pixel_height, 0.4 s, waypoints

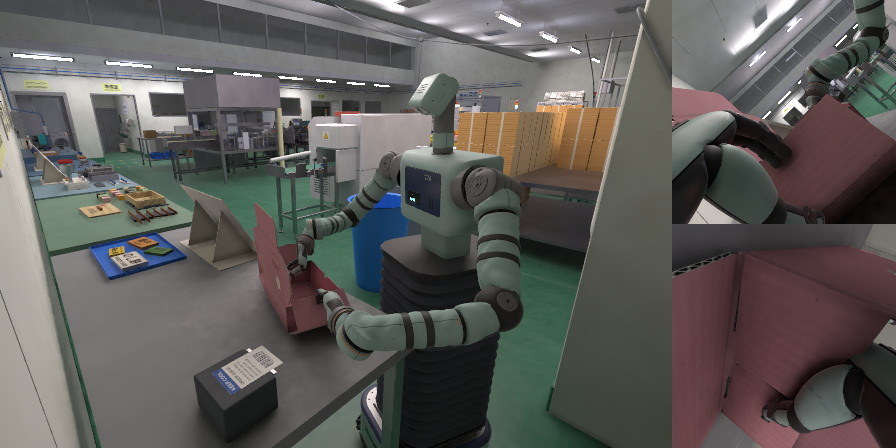R -178 493 978, -83 46 -33, 44 17 -88, 0, tips 13 34 105, 18 46 105, 3 44 105. L -28 466 715, -29 74 61, 32 67 -66, 50, tips 13 -8 105, 18 -70 105, 4 -70 105. Base. Camera 545, 0 31 95, 100 1 0

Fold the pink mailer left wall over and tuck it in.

R282276045498500503501t502513495i499493497m501497499 L316300086494500497501t500500499i500500500m500500500 B500500500
